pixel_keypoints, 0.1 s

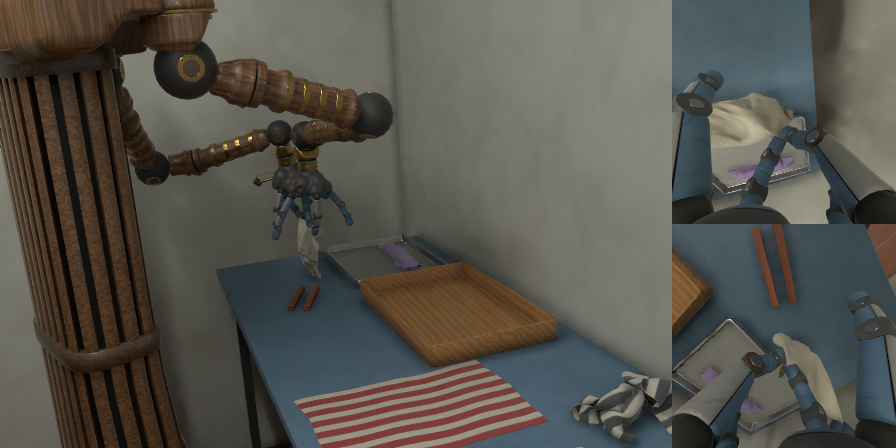R -68 13 2071, 8 96 26, -38 -21 90, 0, tips 0 -9 181, 119 0 176, 0 10 181, -118 0 176. L -114 -33 2256, 22 88 42, -76 -11 64, 0, tips 0 8 179, 115 0 177, -1 -10 181, -129 0 171. Base. Camera 725, -8 -96 -26

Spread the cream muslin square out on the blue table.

R469455500474514500472512500t500511494i500500500m500488493r500500500 L452441501458490500463491500t500485491i501500500m500523486r500500500 B500500500
